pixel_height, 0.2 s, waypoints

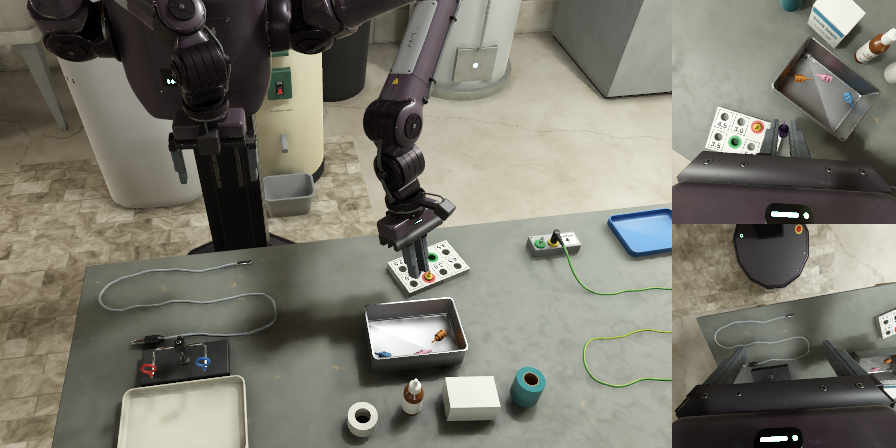R -202 671 784, 0 100 0, 100 0 7, 110. L 151 824 702, 22 94 -28, -78 0 -63, 14. Camera 917, 0 71 70, 100 0 0

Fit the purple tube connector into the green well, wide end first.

R217173246500500500500 L422261092489511492497
